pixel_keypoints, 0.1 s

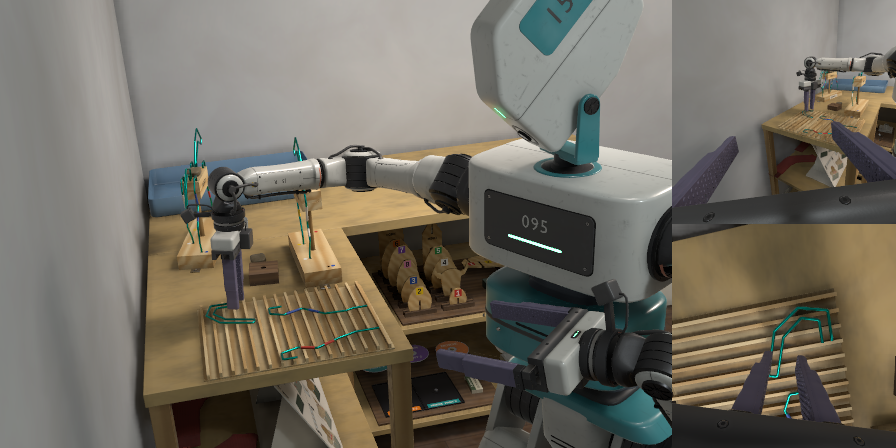R -215 161 1680, 3 93 36, 13 -36 92, 32. L 190 150 1075, -73 -5 68, 64 -40 66, 128. Base. Camera 1639, -7 -93 -37

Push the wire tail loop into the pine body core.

R386541495389626496395609496 L717682500663624500607703500 B500500500
